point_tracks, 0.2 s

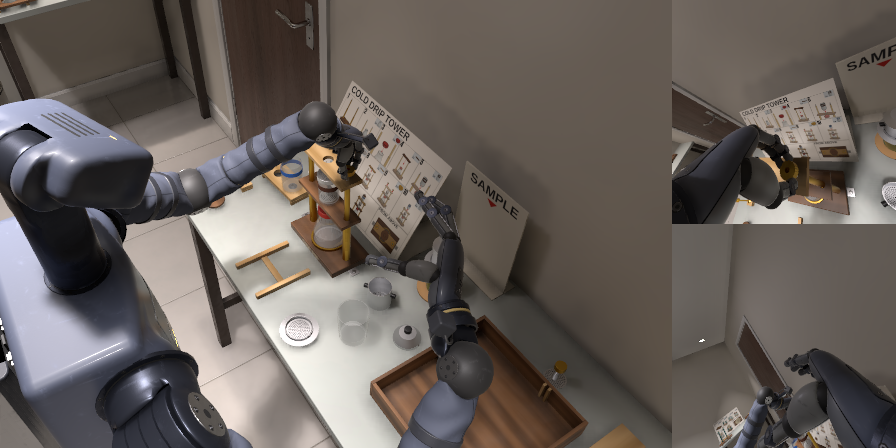R 91 9 926, -70 -48 53, 63 -77 13, 96, tips 15 -12 123, 21 106 124, 4 106 125, -13 107 122, -28 104 102. L 26 -122 1387, 0 68 73, -45 65 -61, 20, tips 16 -28 124, 24 -63 125, 6 -62 125, -10 -42 56, -22 -41 51. Base. Camera 1251, 0 -68 -73
0: (463.6, 271.8, 0.863)
1: (372.6, 259.7, 0.919)
2: (421.5, 198.5, 0.934)
3: (0.015, -0.012, 0.123)
4: (0.021, 0.106, 0.124)
5: (0.004, 0.106, 0.125)
6: (-0.013, 0.107, 0.122)
7: (-0.028, 0.104, 0.102)
10: (347.8, 123.4, 1.300)
11: (342.9, 172.8, 1.375)
12: (350.9, 161.7, 1.400)
13: (0.016, -0.028, 0.124)
14: (0.024, -0.063, 0.125)
15: (0.006, -0.062, 0.125)
16: (-0.010, -0.042, 0.056)
17: (-0.022, -0.041, 0.051)
base: (0.000, 0.000, 0.000)

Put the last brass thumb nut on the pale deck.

0: (463.6, 271.8, 0.863)
1: (372.6, 259.7, 0.919)
2: (421.4, 198.5, 0.934)
10: (347.4, 123.1, 1.301)
11: (344.0, 170.4, 1.380)
12: (349.1, 163.4, 1.396)
13: (0.016, -0.041, 0.120)
14: (0.023, -0.057, 0.123)
15: (0.006, -0.055, 0.122)
16: (-0.010, -0.043, 0.056)
17: (-0.021, -0.041, 0.051)
